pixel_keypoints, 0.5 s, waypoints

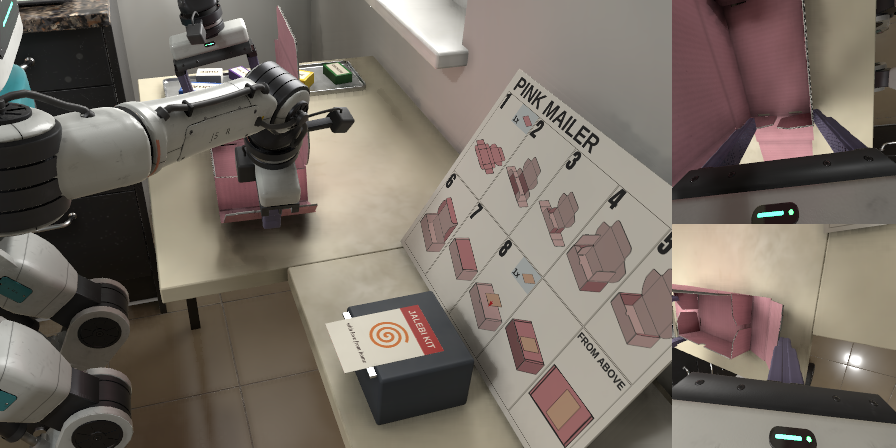R -92 -8 929, -10 50 86, 19 86 -47, 0. L -187 -195 1192, 18 77 62, -96 27 -6, 106. Base. Camera 607, 1 -81 -59

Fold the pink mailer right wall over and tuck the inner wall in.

R426318546428412525429426521 L382260505365361503429340506 B500500500
